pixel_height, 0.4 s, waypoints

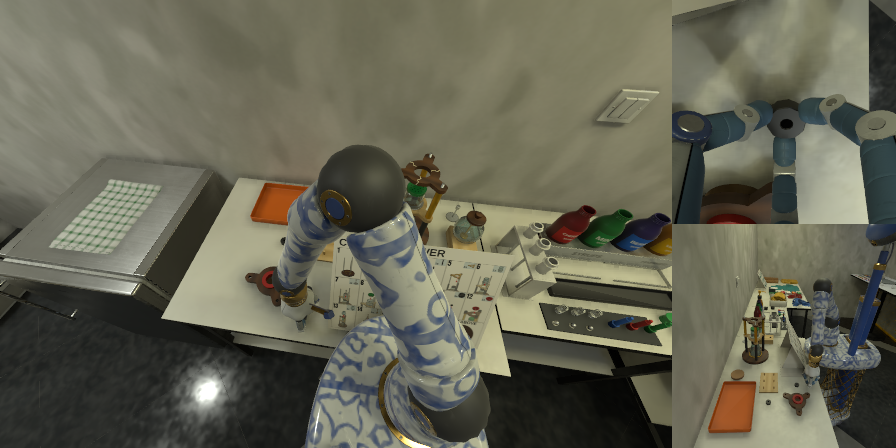R -100 751 231, 0 100 0, -80 0 -60, 21, tips 0 -18 146, 18 10 146, -15 9 146. Base. Head 8 53. Camera 775, 0 80 60, 100 0 0

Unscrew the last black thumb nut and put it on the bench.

R301314019500500500485t501515493i478488487m518491490 B500500500
